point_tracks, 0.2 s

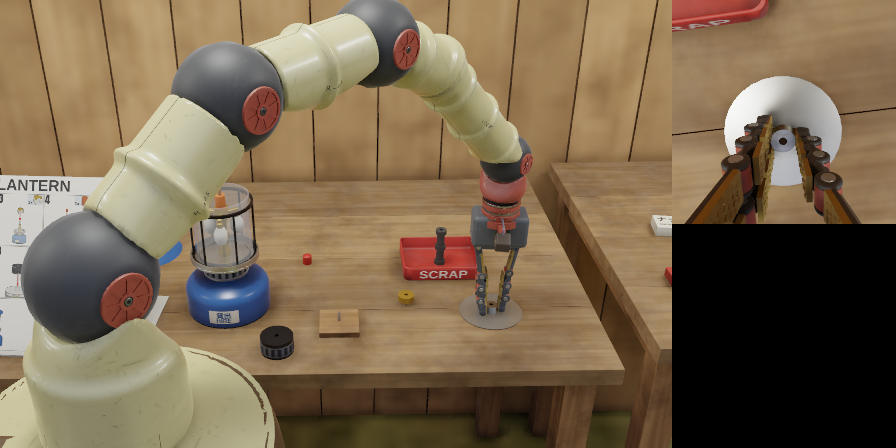R 278 136 1413, 2 88 48, 100 2 -7, 20. Base. Camera 825, -1 -88 -48
0: (496.6, 240.8, 1.355)
1: (479.7, 298.7, 1.415)
2: (502.3, 299.4, 1.412)
base: (0.000, 0.000, 0.000)

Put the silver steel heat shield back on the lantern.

0: (496.6, 240.8, 1.355)
1: (482.2, 298.8, 1.414)
2: (499.8, 299.3, 1.412)
